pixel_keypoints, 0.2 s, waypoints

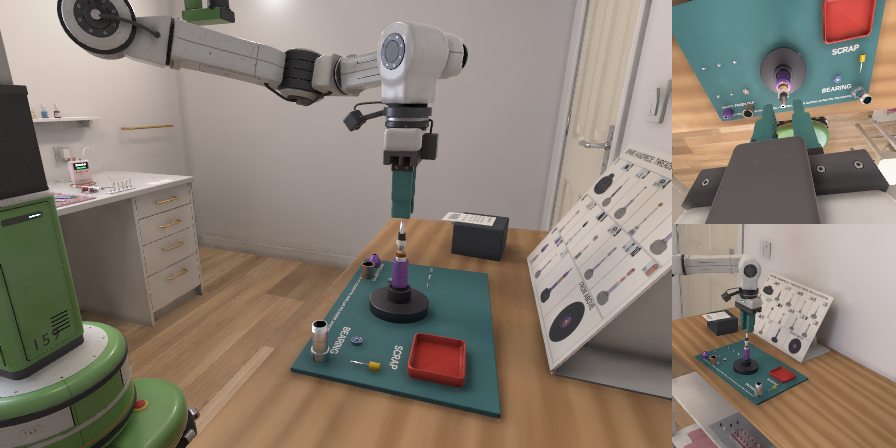R 105 -26 607, 0 95 30, -32 29 -90, 23. Base. Camera 340, 0 -96 -29

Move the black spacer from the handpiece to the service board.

R569363505567474504563485504 B500500500
